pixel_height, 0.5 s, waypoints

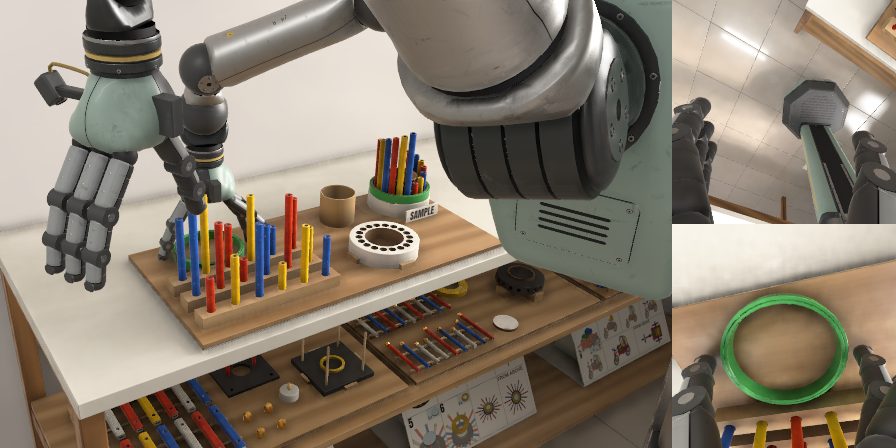R -188 599 1067, 0 100 -1, 89 0 46, 126, tips 0 -76 145, 23 103 129, 0 74 147, -23 103 129. L -161 309 571, 0 100 0, 51 0 86, 126, tips 0 76 145, 23 -74 147, 0 -74 147, -23 -74 147. Base. Camera 633, 2 46 89, 100 -5 0

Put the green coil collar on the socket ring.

R208244030500500500500t500500500i500499501m500500500r500499501 L139228323 B500500500
